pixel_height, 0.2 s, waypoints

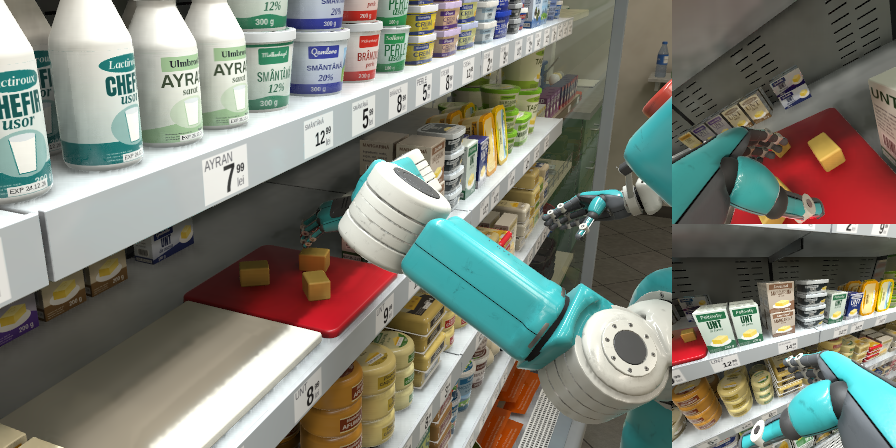R 325 351 960, -78 57 -26, -31 1 95, 63, tips 10 -8 81, 14 69 82, 3 70 83, -8 70 80, -19 69 68. L -6 348 901, -13 89 44, 97 20 -11, 55, tips 10 2 82, 14 -63 83, 3 -63 83, -8 -63 80, -19 -64 70. Camera 421, 0 34 94, 100 0 0

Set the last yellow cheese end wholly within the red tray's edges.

R563225070500500500500 L372240073500512499501t500500500i500499500m500500500r500500500l500500500
